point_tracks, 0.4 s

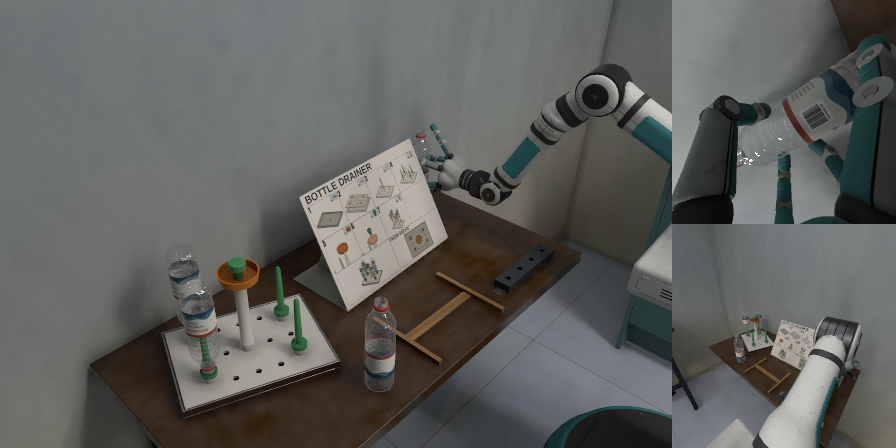R 257 -183 1851, -72 -36 59, -69 41 -60, 62, tips 0 -38 147, 107 -35 134, 23 32 146, -23 32 147, -106 -35 135. Base. Camera 997, -2 -84 -54
0: (454.8, 174.4, 1.780)
1: (429.3, 157.0, 1.875)
2: (412.7, 166.6, 1.826)
3: (0.000, -0.038, 0.147)
4: (0.107, -0.035, 0.134)
5: (0.023, 0.032, 0.146)
6: (-0.023, 0.032, 0.147)
7: (-0.106, -0.035, 0.135)
base: (0.000, 0.000, 0.000)

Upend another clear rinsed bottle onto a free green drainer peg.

0: (452.8, 147.2, 1.737)
1: (425.3, 131.7, 1.828)
2: (411.3, 139.1, 1.788)
3: (0.000, -0.036, 0.146)
4: (0.105, -0.034, 0.135)
5: (0.023, 0.030, 0.146)
6: (-0.022, 0.029, 0.146)
7: (-0.108, -0.035, 0.133)
